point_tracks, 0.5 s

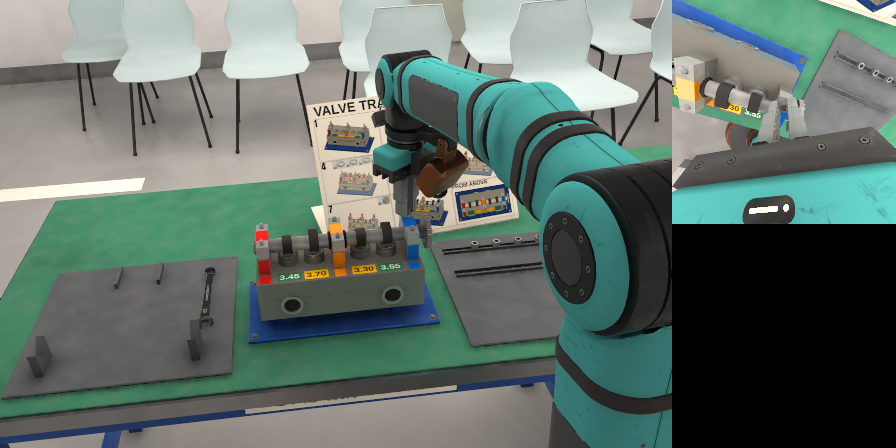R 120 -31 1062, 5 84 53, 76 -38 53, 12. Camera 1500, -5 -85 -53
0: (405.7, 141.3, 0.998)
1: (398.3, 208.6, 1.053)
2: (411.5, 201.7, 1.070)

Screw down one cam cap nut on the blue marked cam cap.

0: (406.0, 141.5, 0.998)
1: (400.1, 206.8, 1.058)
2: (410.7, 204.1, 1.064)
